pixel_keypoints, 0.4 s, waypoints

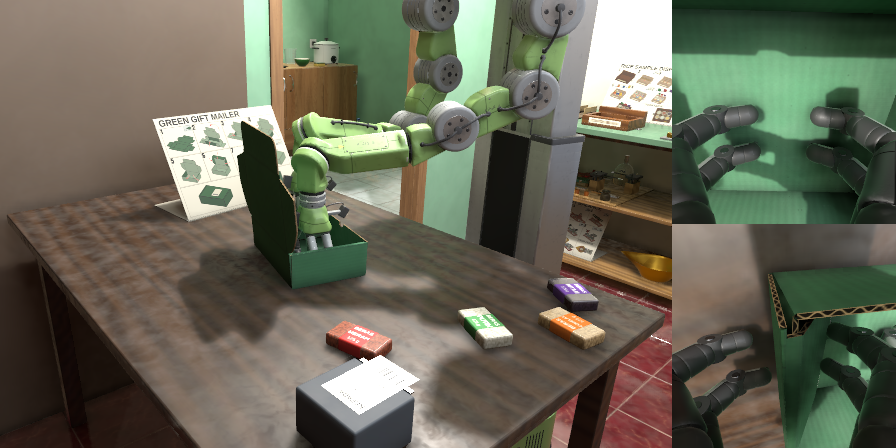R -101 13 1427, -14 98 13, 42 18 -89, 61, tips 18 -32 132, 18 45 144, -18 42 144, -18 -19 131. L -56 96 1287, -2 93 35, 42 33 -84, 40, tips 18 28 131, 18 -28 131, -18 -28 131, -18 28 131. Base. Camera 544, 2 -94 -35

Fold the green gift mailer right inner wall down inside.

R471441505456504507468515503t500495505i500498500m500499500r500508500 L476494503482574500471556505t501500500i500495504m500498501r500501502 B500500500
